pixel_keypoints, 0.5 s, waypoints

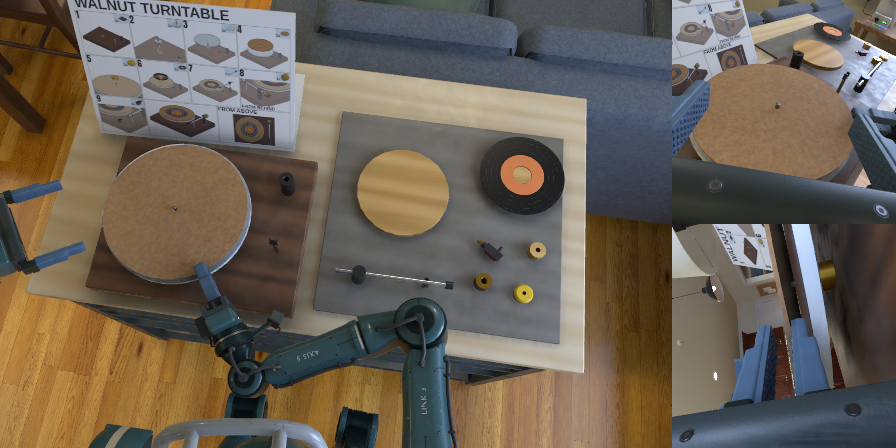R -239 86 1045, -45 -84 31, 1 34 94, 13. L -442 -12 951, 87 -34 37, 45 85 -28, 108. Base. Camera 1137, 0 -31 -95

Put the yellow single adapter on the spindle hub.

R401679487371585485375591486 L152526500
